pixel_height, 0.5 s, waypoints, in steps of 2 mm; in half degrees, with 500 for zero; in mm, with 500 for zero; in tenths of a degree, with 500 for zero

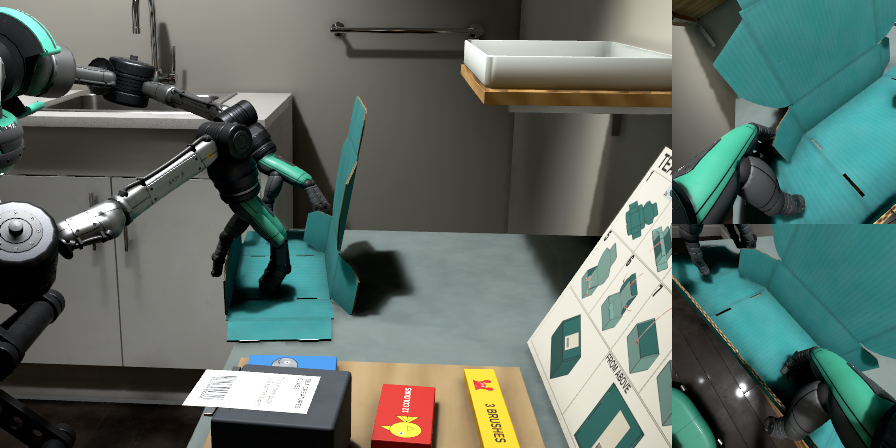R -139 416 1238, -36 93 1, 88 34 35, 61, tips 15 8 124, 21 85 125, 5 82 125, -12 80 121, -27 82 109. L -74 409 1482, 2 98 -20, -99 4 12, 70, tips 15 -4 125, 21 -90 126, 4 -89 125, -13 -90 121, -27 -91 109. Base. Camera 1245, 0 26 97, 100 -1 0

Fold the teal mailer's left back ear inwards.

R239280409498500504500t500501500i500499501m500501500r500500500l500500500 L277229421494497493499t500500500i500500500r500500500l500499500 B500500500
